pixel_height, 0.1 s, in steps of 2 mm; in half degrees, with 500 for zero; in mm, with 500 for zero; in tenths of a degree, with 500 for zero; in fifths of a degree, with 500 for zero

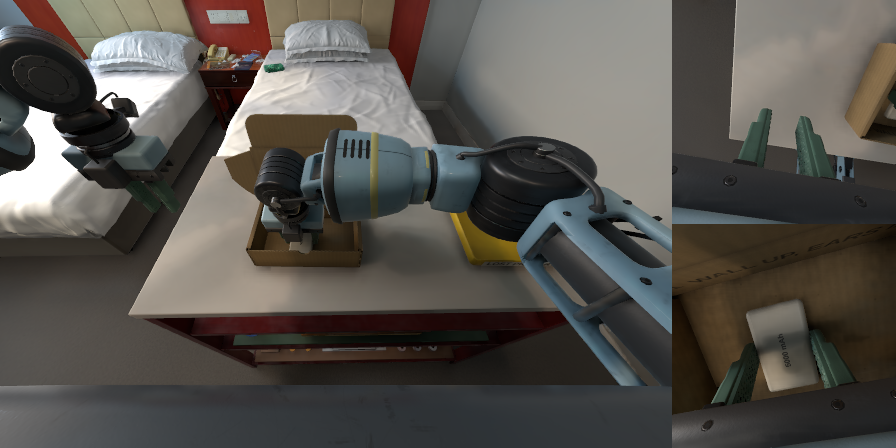R -79 434 303, 1 98 17, 100 0 -3, 53. L -311 299 283, 1 100 0, 100 -1 -2, 26. Base. Head 0 52. Camera 1273, 0 78 62, 100 0 0

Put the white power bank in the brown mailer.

R301237419500500500510 L162203486 B500500500 E501500
